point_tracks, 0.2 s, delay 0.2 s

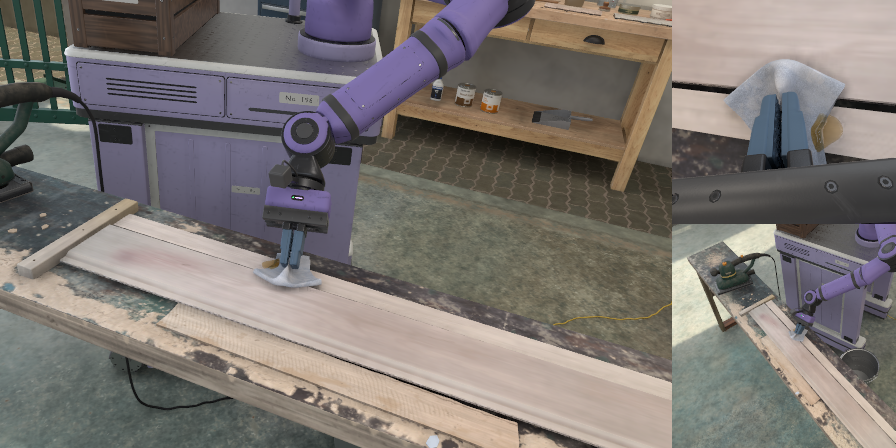R -67 51 835, -13 96 -25, -99 -12 5, 3. Camera 1285, 9 -86 -50
0: (301.3, 181.5, 0.864)
1: (297.1, 258.6, 0.834)
2: (281.9, 256.7, 0.835)

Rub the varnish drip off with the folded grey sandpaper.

0: (244.9, 169.1, 0.891)
1: (237.6, 243.3, 0.862)
2: (224.8, 241.7, 0.863)
